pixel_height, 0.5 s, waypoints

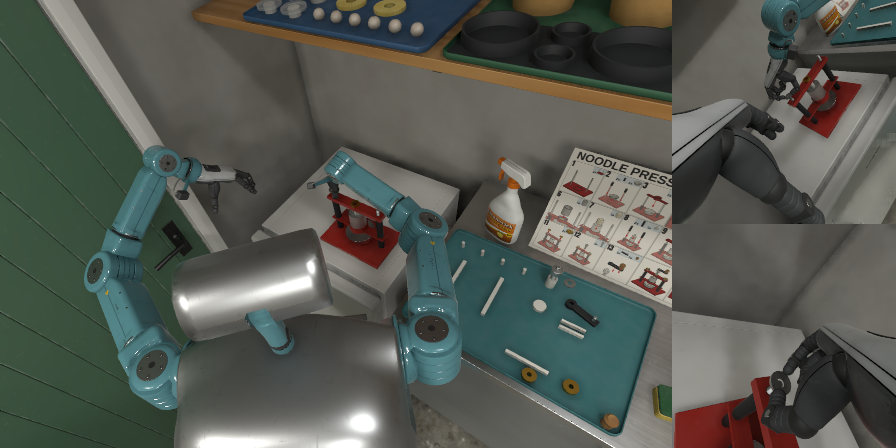R -139 854 865, -10 99 3, -14 -5 99, 12, tips 18 28 106, 18 65 108, 6 44 65. L -396 715 732, 0 100 0, -84 0 -54, 96, tips 15 12 123, 21 -106 124, 4 -106 125. Base. Camera 986, -12 76 64, 99 15 0

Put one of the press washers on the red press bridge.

R333193118500500500488t500503499i500495498m500500500 L233198271 B500500500
